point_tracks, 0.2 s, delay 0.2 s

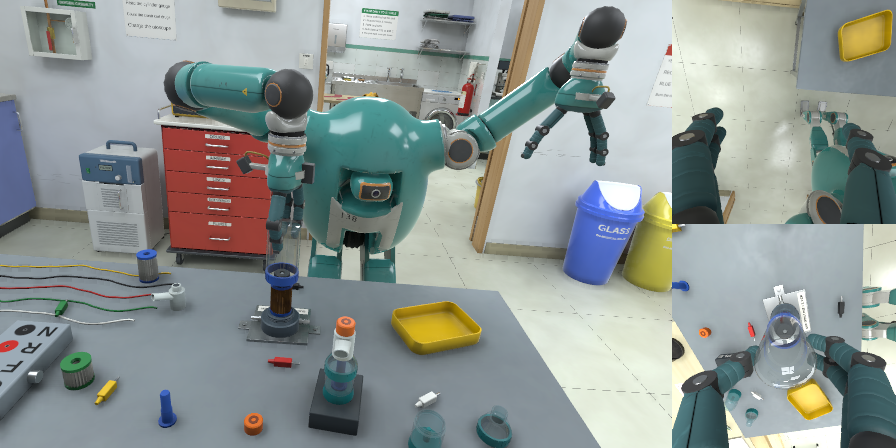R -90 21 713, -9 92 38, 18 -36 91, 48, tips 0 -32 145, 12 33 146, -12 32 146. L 464 -142 848, -8 92 39, -100 -7 -6, 126, tips 0 75 145, 12 -74 147, -12 -74 147. Base. Camera 500, 8 -92 -39
0: (285.2, 167.3, 0.667)
1: (276.4, 243.2, 0.682)
2: (288.1, 227.8, 0.744)
3: (0.000, -0.032, 0.145)
4: (0.012, 0.033, 0.146)
5: (-0.012, 0.032, 0.146)
10: (580.9, 92.5, 0.801)
11: (527.6, 150.8, 0.844)
12: (596.7, 156.3, 0.852)
13: (0.000, 0.075, 0.145)
14: (0.012, -0.074, 0.147)
15: (-0.012, -0.074, 0.147)
base: (0.000, 0.000, 0.000)

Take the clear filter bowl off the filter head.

0: (266.0, 150.6, 0.619)
1: (247.5, 226.3, 0.653)
2: (279.6, 222.7, 0.677)
3: (0.000, 0.011, 0.123)
4: (0.012, -0.003, 0.133)
5: (-0.012, -0.004, 0.133)
10: (581.0, 92.2, 0.801)
11: (527.7, 150.5, 0.844)
12: (596.7, 156.0, 0.852)
